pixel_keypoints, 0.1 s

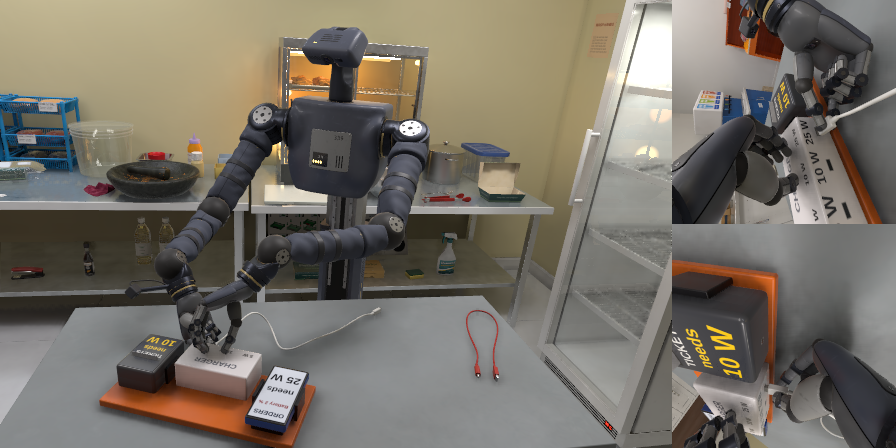R -271 266 1009, 69 39 -61, -10 89 45, 0, tips 14 37 124, 16 54 126, 7 46 62, -10 43 56, -22 42 51. L -241 244 934, -5 97 -26, 100 6 6, 23, tips 15 -28 124, 21 -66 125, 4 -66 125, -12 -66 122, -28 -68 109. Base. Camera 666, 6 -93 -35

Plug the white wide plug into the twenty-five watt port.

R344642490371679489372693493t507526489i506472486m500500500r500500500l501499500 L385598502391689504366687504t500500500i503488502r500500500l500500500 B500500500
